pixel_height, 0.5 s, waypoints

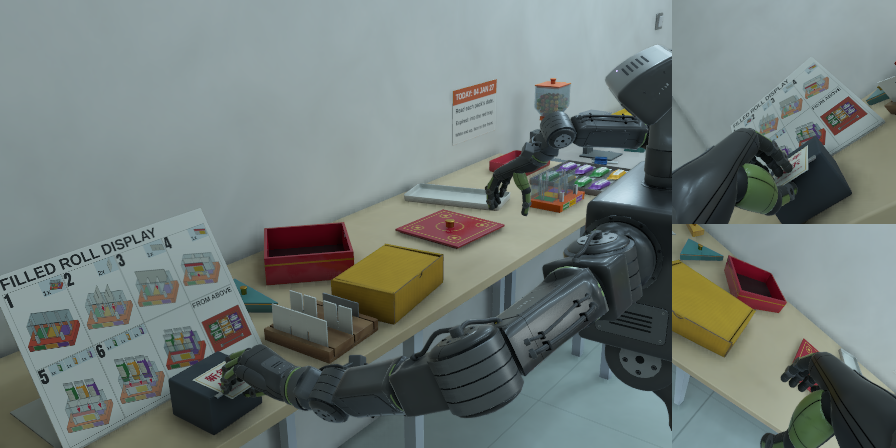R 383 559 1620, -1 100 0, -75 -1 66, 68, tips 15 5 124, 21 88 125, 4 88 125, -12 89 121, -28 91 109. L -188 664 1058, -55 72 43, 57 70 -44, 13, tips 15 -36 124, 21 -63 125, 4 -66 125, -13 -60 122, -28 -56 110. Base. Camera 740, -2 34 94, 100 5 0

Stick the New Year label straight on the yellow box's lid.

R507206181t500500500i500500500m500500500r500500500l500500500 L244385075500500500492t500492498i500501500m500501500r500500499l500495500 B500500500
